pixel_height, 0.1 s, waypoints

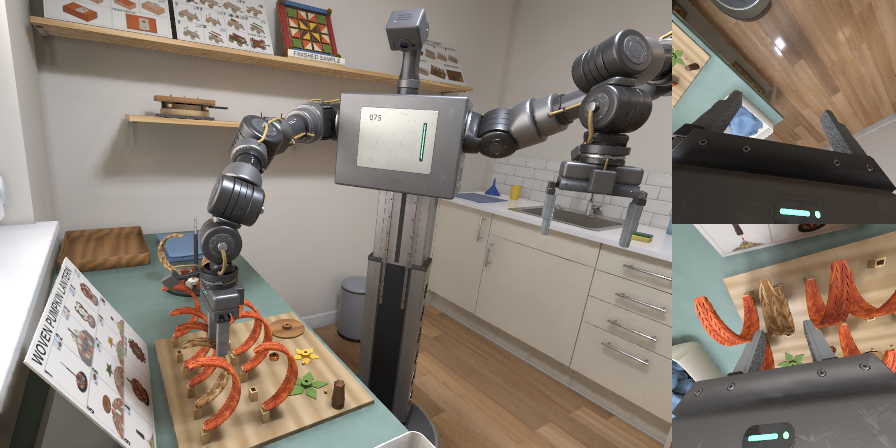R -203 428 666, -3 100 -1, -51 -1 86, 53. L 446 156 642, 0 100 0, 92 0 -39, 110. Base. Camera 598, 2 25 97, 100 -7 0

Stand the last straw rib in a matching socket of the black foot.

R217347154500499500500 L584233442500500500500 B500500500
